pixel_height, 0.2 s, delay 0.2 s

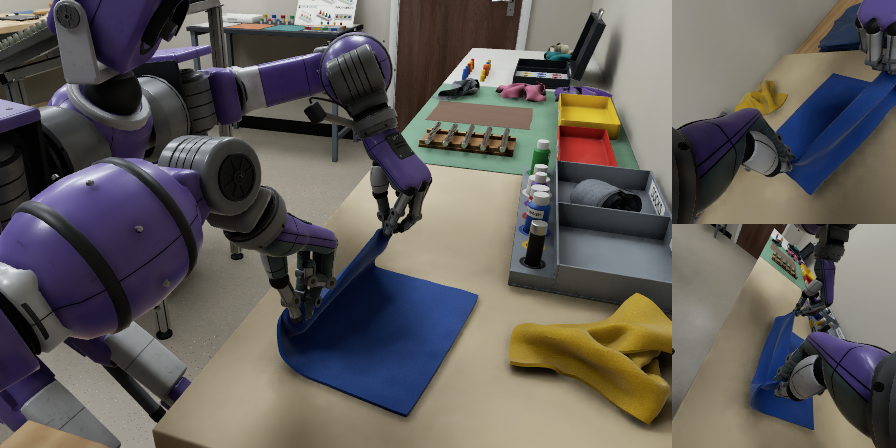R -40 371 529, 8 99 -6, 64 0 77, 0, tips 15 39 125, 23 51 125, 6 46 125, -10 43 56. L 82 361 716, -6 99 9, -72 -10 68, 0, tips 14 -40 125, 23 -48 125, 5 -48 125, -10 -43 56. Base. Camera 455, 0 45 89, 100 0 0

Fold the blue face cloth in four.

R324316078495500494501t504532485i497486494m498487492r500500500 L408235084506495504500t505468485i496514494m499513492r500500500 B500500500
